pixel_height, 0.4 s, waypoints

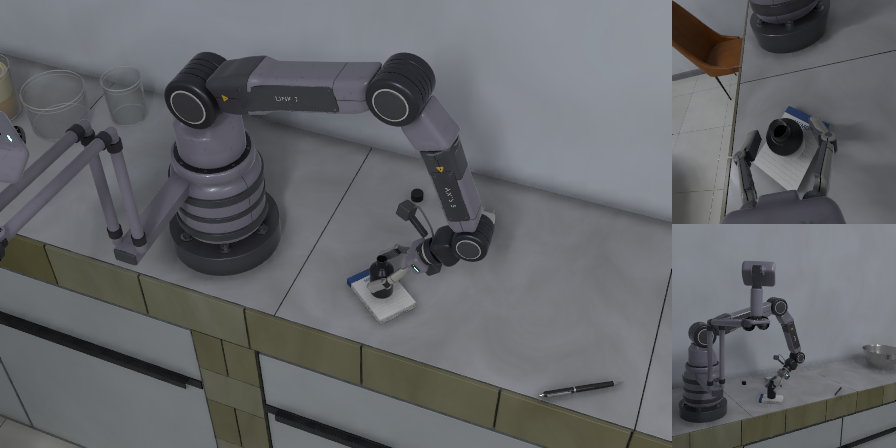R 37 1223 1065, -72 65 23, 30 0 95, 62. Camera 1290, -2 72 69, 100 3 0

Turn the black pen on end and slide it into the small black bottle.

R394257116499496488500
